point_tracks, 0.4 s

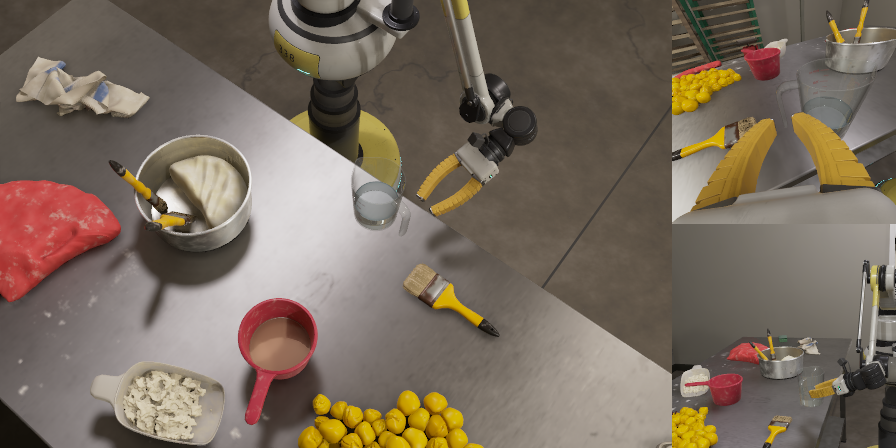R 199 -42 1577, -75 64 13, -57 -74 35, 25. Camera 1480, 0 -47 -88
0: (468.5, 167.9, 1.561)
1: (432.2, 211.3, 1.569)
2: (419.5, 196.2, 1.585)

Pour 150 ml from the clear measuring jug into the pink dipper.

0: (463.6, 173.4, 1.558)
1: (426.6, 216.3, 1.568)
2: (414.4, 201.1, 1.583)
